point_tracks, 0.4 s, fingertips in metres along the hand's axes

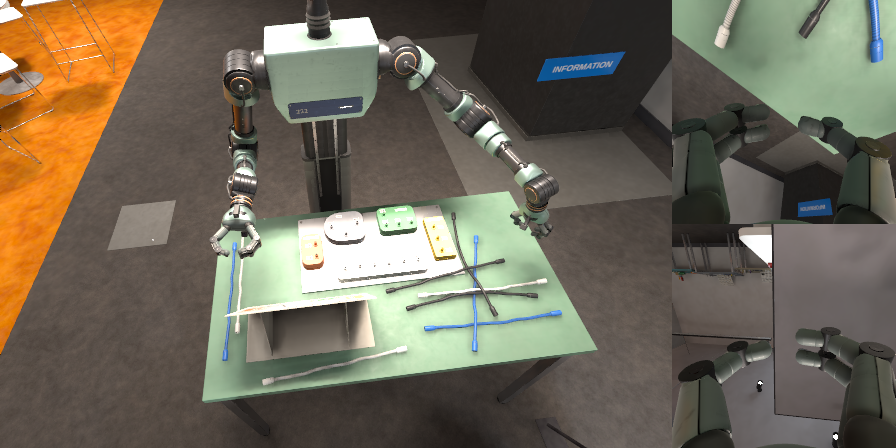R -265 84 946, 2 84 -55, 100 0 4, 23, tips 0 -21 129, 12 19 131, -12 19 131. L 672 20 1273, 26 53 80, -70 -47 54, 27, tips 0 23 130, 12 -22 131, -12 -22 131. Base. Camera 1188, -4 -62 -78
0: (238.5, 217.0, 1.012)
1: (224.5, 255.3, 0.945)
2: (241.1, 255.2, 0.947)
3 thumb: (0.000, -0.021, 0.129)
4 index: (0.012, 0.019, 0.131)
5 middle: (-0.012, 0.019, 0.131)
10: (533.4, 209.5, 1.176)
11: (520.9, 225.7, 1.286)
12: (534.1, 232.1, 1.260)
13 thumb: (0.000, 0.023, 0.130)
14 index: (0.012, -0.022, 0.131)
15 middle: (-0.012, -0.022, 0.131)
base: (0.000, 0.000, 0.000)

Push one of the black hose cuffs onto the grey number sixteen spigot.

0: (238.4, 216.9, 1.012)
1: (224.4, 255.2, 0.946)
2: (241.1, 255.2, 0.947)
10: (512.7, 226.3, 1.214)
11: (506.6, 240.0, 1.321)
12: (516.8, 248.5, 1.290)
14 index: (0.012, -0.021, 0.131)
15 middle: (-0.012, -0.021, 0.131)
